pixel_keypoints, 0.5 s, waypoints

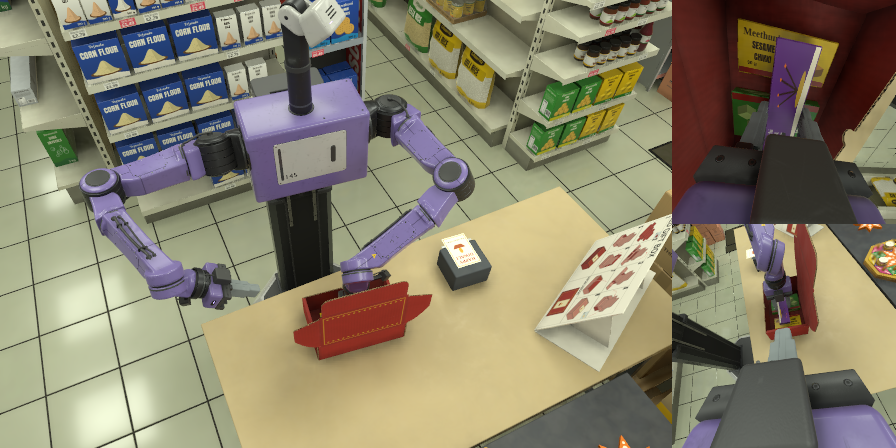R -197 157 1269, 80 18 58, 28 74 -62, 0. L 56 253 1523, 1 64 77, -29 -74 61, 43. Base. Camera 2181, -1 -64 -77

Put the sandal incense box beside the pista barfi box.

R369589500416590502417604499 L519599504514616507523650501 B500500500
